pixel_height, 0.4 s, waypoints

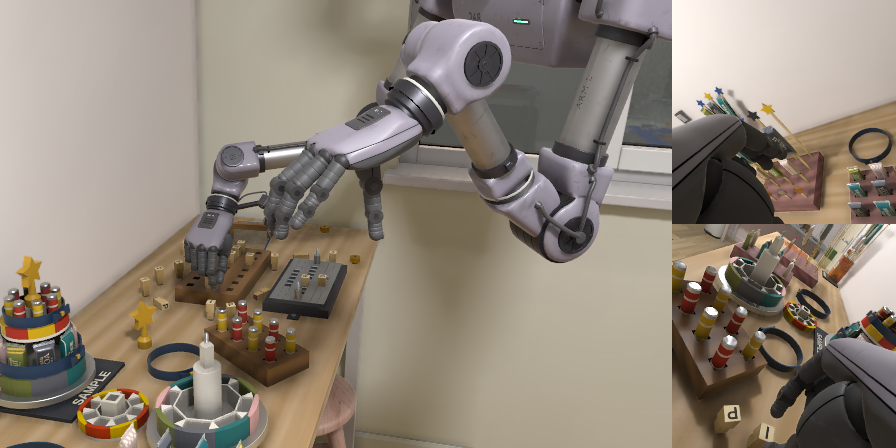R -215 539 1169, 1 100 -5, -30 -5 -95, 10, tips 15 29 124, 22 64 125, 5 43 74, -11 40 66, -27 37 59. L 1 225 639, -16 99 -6, 92 17 35, 96, tips 15 12 123, 26 -105 124, 5 -106 125, -16 -106 122, -40 -102 103. Base. Camera 620, 2 33 94, 100 -5 0

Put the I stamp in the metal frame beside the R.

R208287065501512501501t500500500i500500500m500500500r500500499l500500500 L326224394500500500500 B500500500
